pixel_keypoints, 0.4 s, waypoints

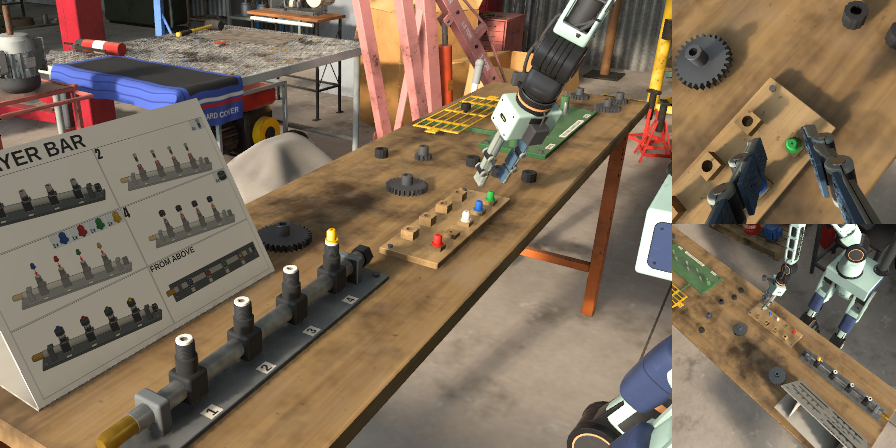R 302 -97 1305, -19 61 77, 93 -14 34, 40. Base. Camera 528, 1 -91 -41

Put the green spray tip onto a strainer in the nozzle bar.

R681357501643426502670420501 B500500500
